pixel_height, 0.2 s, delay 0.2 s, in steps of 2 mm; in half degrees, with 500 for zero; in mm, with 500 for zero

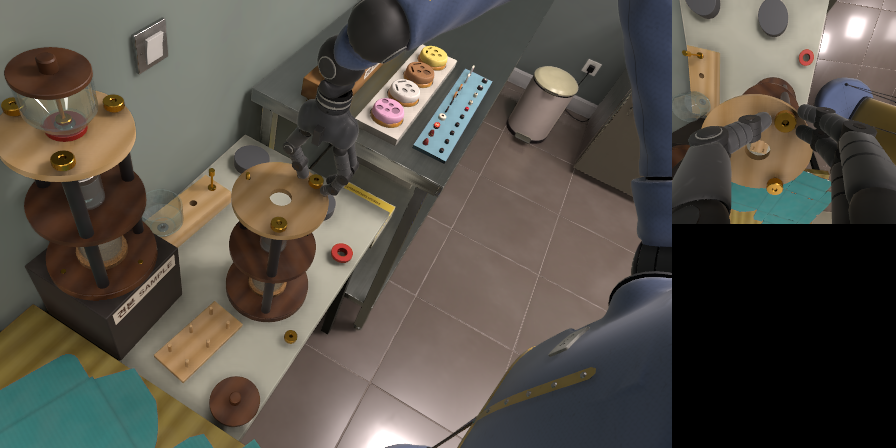R 95 719 692, 0 100 0, 91 0 -42, 33, tips 0 -28 177, 15 27 178, -15 28 179. Camera 1816, 14 77 62, 98 -18 0

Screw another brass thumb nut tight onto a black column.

R315176548500411500499t500501500i500500500m500499500
